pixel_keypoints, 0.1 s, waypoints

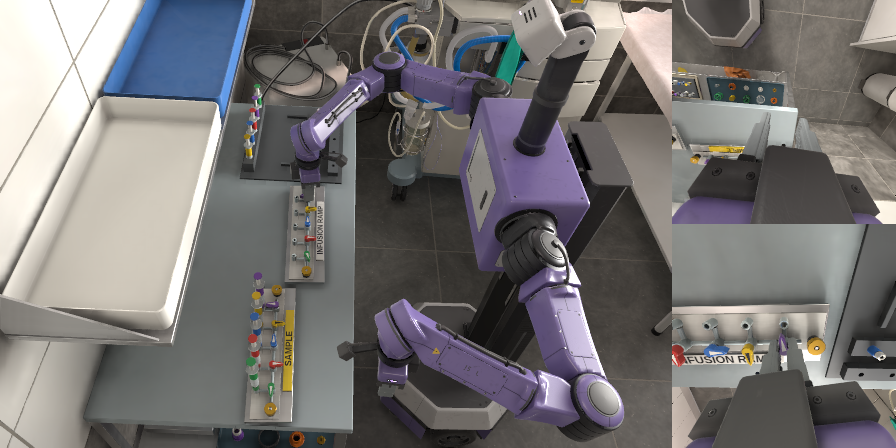R -77 -83 1495, -4 63 78, -18 -77 61, 13. L 98 301 1045, -4 63 78, -12 77 -63, 38. Camera 1159, 4 -63 -78

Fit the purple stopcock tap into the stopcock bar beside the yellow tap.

R471408499472462497471445501 L557689500
